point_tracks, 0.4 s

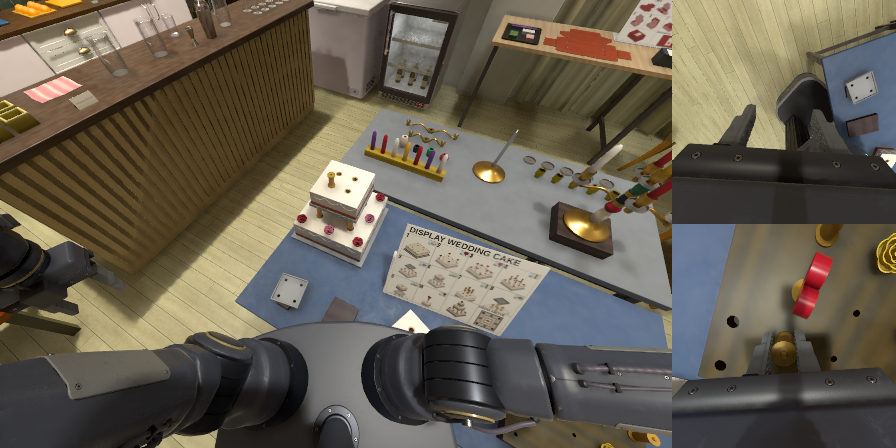R 597 451 661, 24 56 79, -6 83 -56, 25. L -447 133 451, 0 56 83, 80 -49 33, 66. Base. Head -1 56. Camera 827, 0 -56 -83
0: (579.9, 388.9, 0.566)
1: (551.9, 380.0, 0.674)
2: (559.2, 399.9, 0.649)
10: (25.0, 268.8, 0.352)
11: (118.8, 281.5, 0.466)
12: (65.9, 309.0, 0.437)
base: (0.000, 0.000, 0.000)
head: (-0.026, 0.977)

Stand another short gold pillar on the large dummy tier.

0: (584.7, 389.0, 0.555)
1: (555.8, 380.9, 0.662)
2: (562.5, 398.9, 0.639)
10: (25.0, 268.7, 0.352)
11: (118.8, 281.5, 0.466)
12: (66.0, 309.0, 0.437)
